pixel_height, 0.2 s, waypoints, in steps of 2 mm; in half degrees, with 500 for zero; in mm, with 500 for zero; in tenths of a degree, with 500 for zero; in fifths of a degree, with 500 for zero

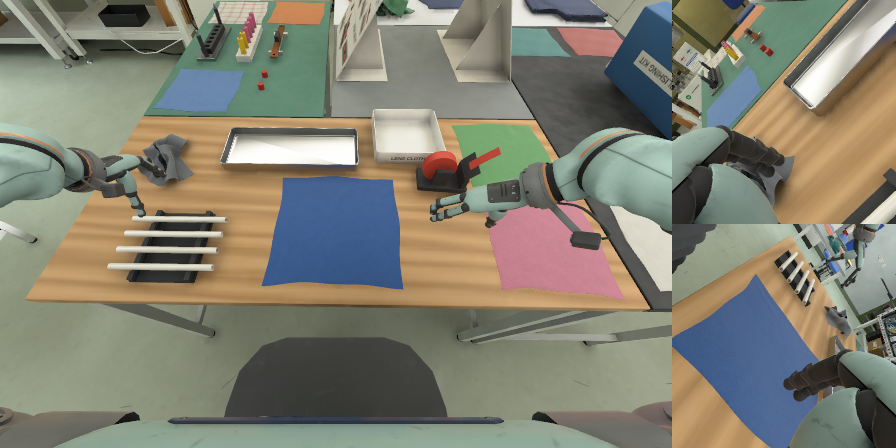R 231 390 242, 0 98 18, -99 -3 16, 81, tips 13 -10 103, 18 89 104, 3 90 105. L -375 402 316, 0 100 -1, 0 -1 -100, 81, tips 13 10 103, 18 -89 104, 3 -90 105. Base. Head 0 52. Camera 1348, 0 86 51, 100 0 0

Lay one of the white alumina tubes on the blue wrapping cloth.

R466234476484501500500t500500500i500500500m500500500 L150191473 B500500500
